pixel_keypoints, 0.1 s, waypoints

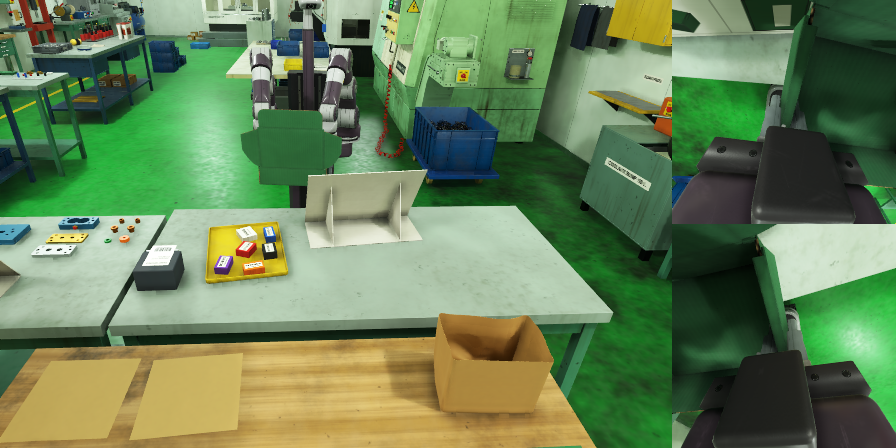R -284 -220 1740, -3 91 42, -100 -4 3, 13. L -35 -212 1736, -2 91 42, -100 -4 3, 13. Base. Camera 1695, 2 -87 -49

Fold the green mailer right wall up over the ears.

R427372500431417500426416500 L491374500487419500492419500 B506481503
